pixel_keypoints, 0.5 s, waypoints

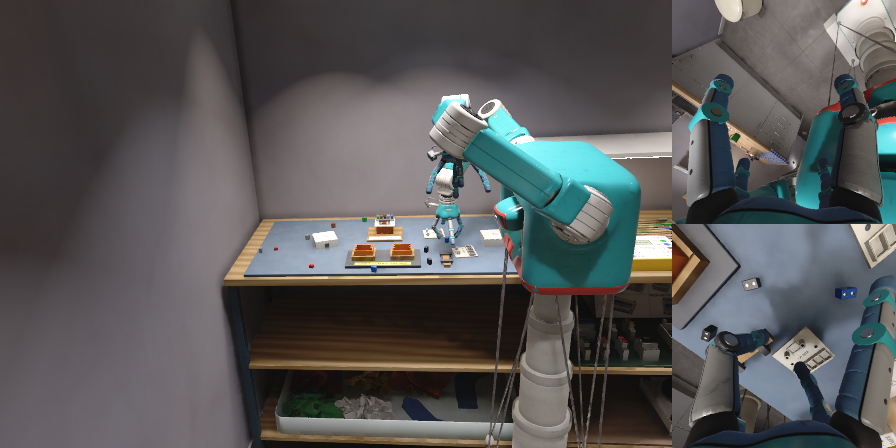R 407 41 1932, 8 93 36, 100 -7 -3, 42, tips 0 -30 124, 96 0 108, 0 26 123, -95 0 110. L 311 -88 1348, 0 99 -13, 14 13 98, 126, tips 0 73 123, 73 0 123, 0 -73 123, -73 0 123. Base. Camera 864, -7 -93 -37

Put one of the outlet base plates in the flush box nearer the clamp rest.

R613469501608516500616514501t500517494i495500504m500478491r503500503 L619379500 B500500500
